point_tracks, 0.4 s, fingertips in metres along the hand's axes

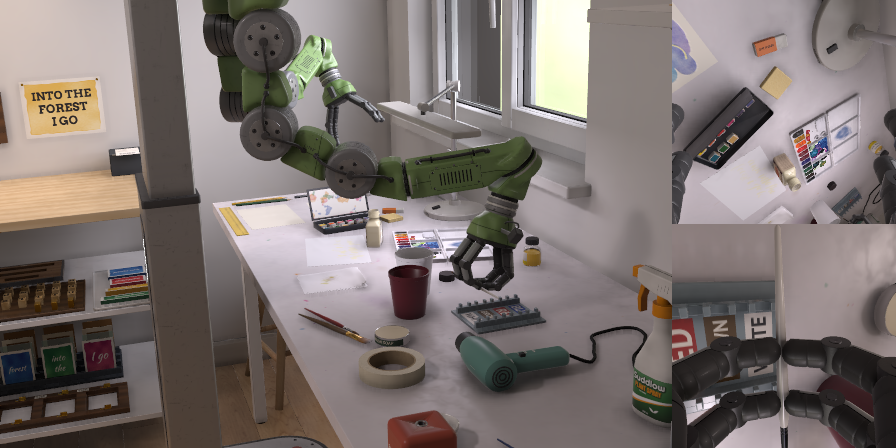R 264 122 1638, -29 95 11, -90 -23 -37, 0, tips 20 -9 130, 18 7 131, -18 7 131, -18 -10 131. L 56 -262 2413, 44 90 -6, 82 -43 -38, 126, tips 18 74 147, 18 -74 147, -18 -74 147, -18 74 147. Base. Camera 649, -5 -96 -27
0: (493.5, 227.3, 1.625)
1: (478.5, 288.5, 1.642)
2: (469.6, 286.4, 1.634)
3 thumb: (0.020, -0.009, 0.130)
4 index: (0.018, 0.007, 0.131)
5 middle: (-0.018, 0.007, 0.131)
6 ring: (-0.018, -0.010, 0.131)
10: (336.2, 91.4, 2.420)
11: (376.9, 117.1, 2.385)
12: (333.6, 141.6, 2.441)
13 thumb: (0.018, 0.074, 0.147)
14 index: (0.018, -0.074, 0.147)
15 middle: (-0.018, -0.074, 0.147)
16 ring: (-0.018, 0.074, 0.147)
base: (0.000, 0.000, 0.000)

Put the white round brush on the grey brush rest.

0: (492.0, 233.1, 1.624)
1: (476.2, 293.6, 1.646)
2: (467.3, 291.5, 1.638)
3 thumb: (0.018, 0.010, 0.114)
4 index: (0.019, -0.022, 0.105)
5 middle: (-0.017, -0.022, 0.104)
6 ring: (-0.017, 0.019, 0.108)
10: (336.2, 91.4, 2.421)
11: (376.9, 117.1, 2.385)
12: (333.7, 141.6, 2.441)
